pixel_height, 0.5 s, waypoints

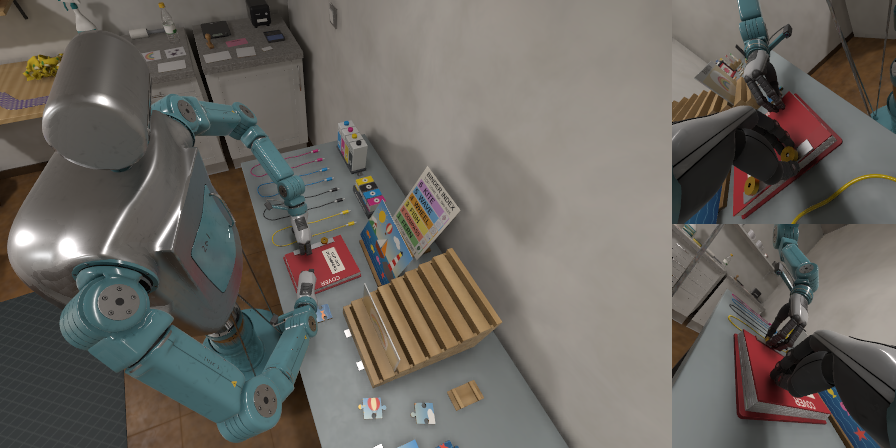R -79 984 492, 5 86 51, 9 -51 85, 0, tips 15 49 121, 24 51 126, 6 53 126. L -105 976 618, 0 100 1, -40 -1 91, 18, tips 15 -30 124, 24 -64 125, 6 -64 124. Base. Camera 1020, 1 80 59, 100 -1 0

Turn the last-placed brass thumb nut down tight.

R308282029499501501500t501498501i499496499m500494498 L302247044500621501486t502486496i498509498m500505499 B500500500
